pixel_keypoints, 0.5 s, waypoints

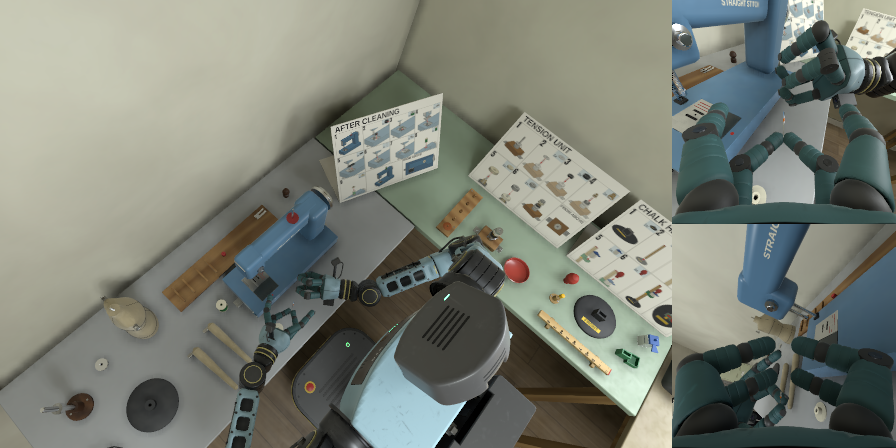R -122 172 1159, -99 -14 -2, -1 -8 100, 13, tips 19 -15 109, 19 14 109, -19 14 109, -19 -14 109. L -133 248 1145, 35 -64 68, 93 29 -21, 112, tips 19 66 131, 19 -66 131, -19 -7 131, -19 7 131. Base. Camera 1290, 12 -38 -92

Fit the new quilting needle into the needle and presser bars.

R497593502456588496457583504t500500500i500500500m500500500r500500500 L436678502476637502435614502t500501500m500503499r500498499 B500500500
